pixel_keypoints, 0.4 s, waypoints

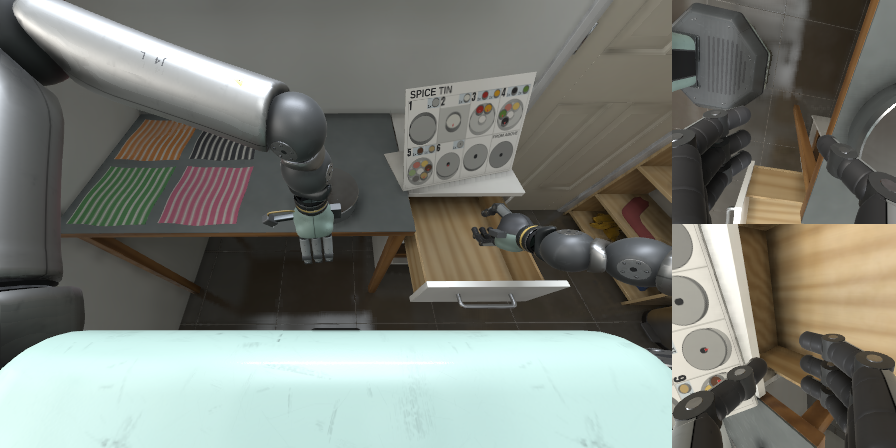R 426 -4 638, 0 -23 97, 0 97 23, 29, tips 0 -24 145, 23 22 146, 0 22 147, -23 22 146. L -45 41 533, -1 53 85, -11 -84 53, 59, tips 0 39 145, 23 -38 146, 0 -38 147, -23 -37 146. Base. Head 0 58. Camera 1375, 0 -53 -85

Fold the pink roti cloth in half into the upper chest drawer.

R659469541631457542630478532t500500500i500500500m500500500r500500500 L476481500479505497482545504t500500500i500500500m500501500r500500500 B500500500 E501500
